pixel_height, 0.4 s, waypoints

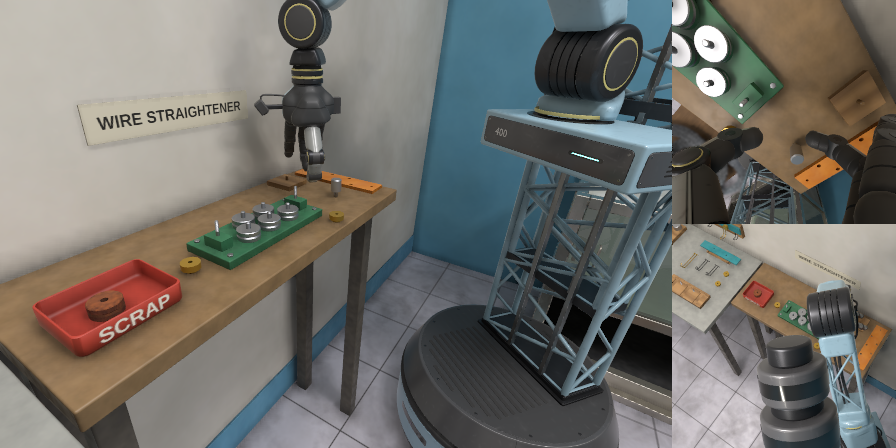R -47 236 738, 3 100 3, -23 -2 97, 53, tips 0 -39 162, 30 122 159, 0 38 165, -30 121 160. Camera 307, 2 43 90, 100 -4 0

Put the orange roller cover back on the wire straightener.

R326160070499549502501t500499501i500503497m500500500r500503497
